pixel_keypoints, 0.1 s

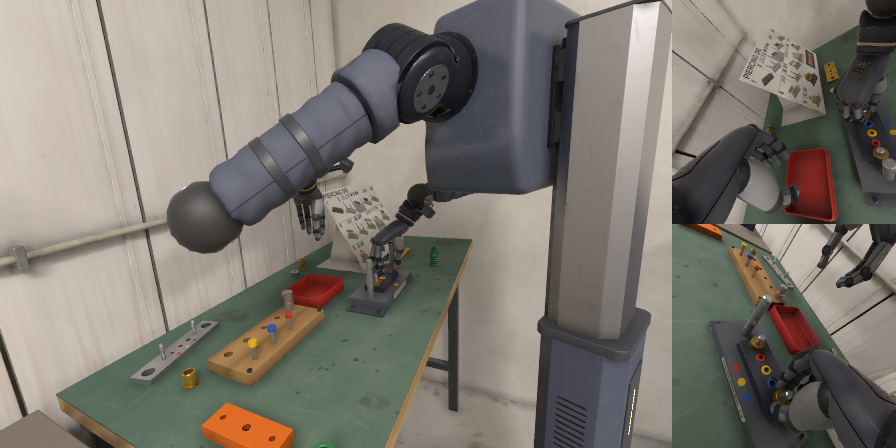R 152 124 918, 7 97 22, -99 10 -11, 18, tips 15 30 124, 21 62 126, 4 64 126, -12 57 122, -28 58 109. L -45 22 827, 8 97 21, -4 21 -98, 35, tips 15 -22 125, 21 -72 125, 4 -72 126, -13 -72 121, -28 -75 109. Base. Camera 1206, -8 -97 -21

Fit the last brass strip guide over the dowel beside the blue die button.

R550503500560562501544565500t500497500i500505500m500504500r500505500l500505500 L477442500t500500500i500500500m500500500r500500500l500500500 B500500500
